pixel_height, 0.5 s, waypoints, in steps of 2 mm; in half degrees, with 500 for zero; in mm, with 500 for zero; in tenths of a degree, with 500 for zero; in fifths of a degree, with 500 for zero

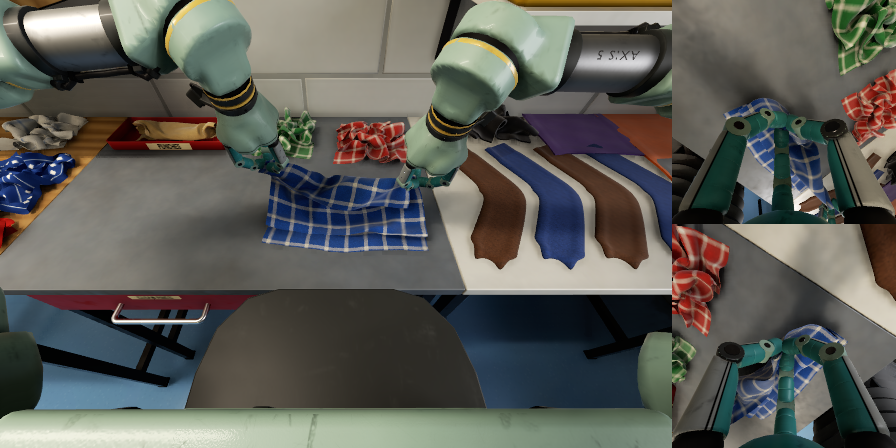R 152 321 357, 3 95 32, 0 32 -95, 0, tips 0 -10 143, 7 2 142, -3 5 141. L -127 296 377, 2 95 32, -1 -32 95, 0, tips 0 7 143, 8 2 142, -6 -7 143. Base. Head 0 52. Camera 1207, 0 79 62, 100 0 0

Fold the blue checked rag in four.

R407184423490500501518t500519487i477488481m521484481 L275171429490500501521t500480486i473509479m524517479 B500500500
